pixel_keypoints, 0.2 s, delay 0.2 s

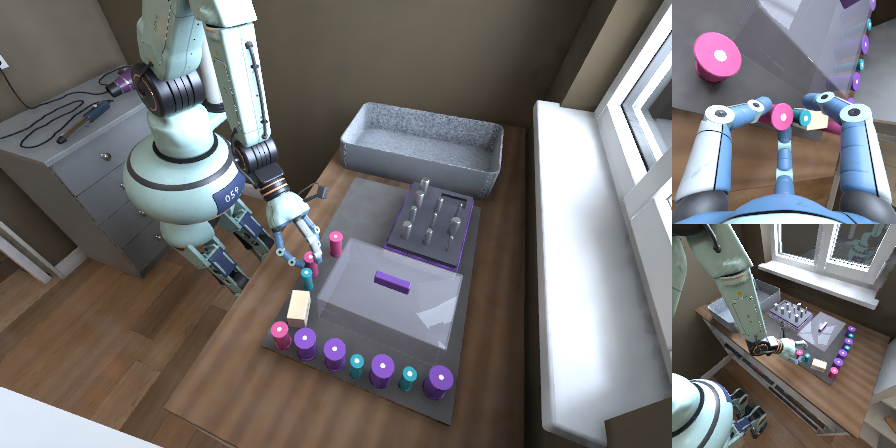R -56 72 697, 45 88 15, -46 37 -81, 38, tips 0 -24 147, 28 16 146, -21 13 147. Base. Camera 638, -1 -67 -74

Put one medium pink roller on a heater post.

R452438437484511432474523446t500504499i501501500m504495498
